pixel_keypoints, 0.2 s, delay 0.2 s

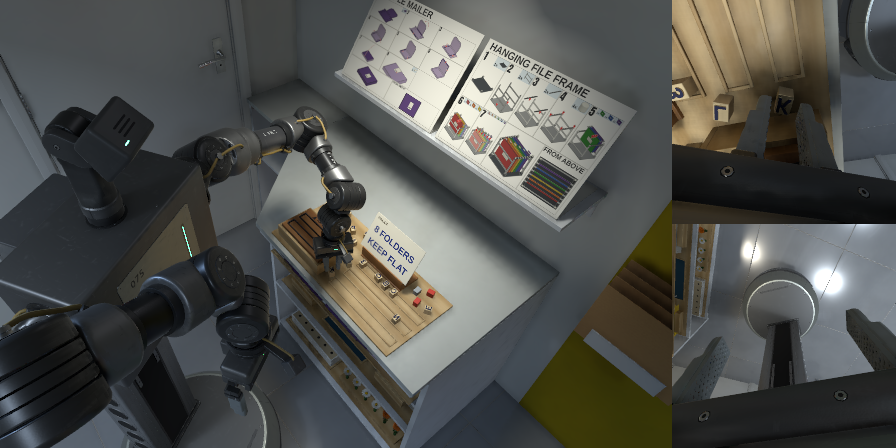R -135 260 829, -3 68 73, -33 69 -65, 110. L -11 126 1470, -3 67 74, -97 15 -18, 25. Camera 1223, 3 -68 -73

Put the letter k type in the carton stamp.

R414672500 L495530512488570512501566512
